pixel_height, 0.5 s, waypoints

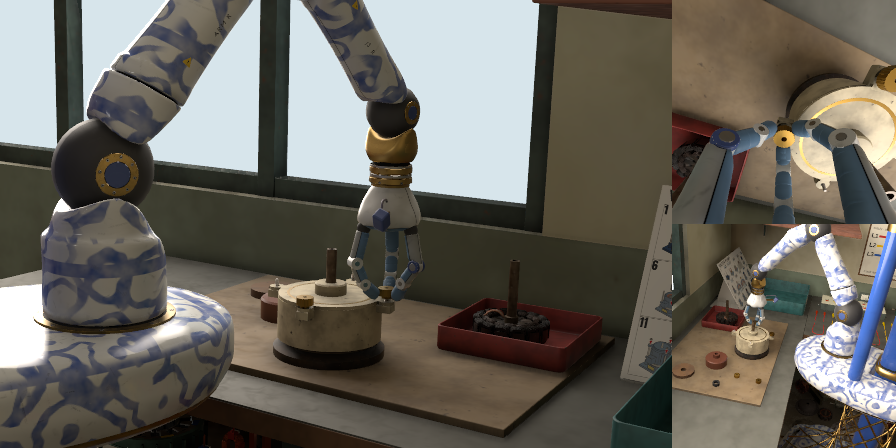R 82 352 1376, 0 100 0, -77 0 64, 22, tips 0 -18 147, 17 9 146, -17 9 146. Base. Camera 473, 1 19 98, 100 -3 0

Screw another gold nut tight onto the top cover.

R395294121500500500516t500491499i505503500m492506500 B500500500
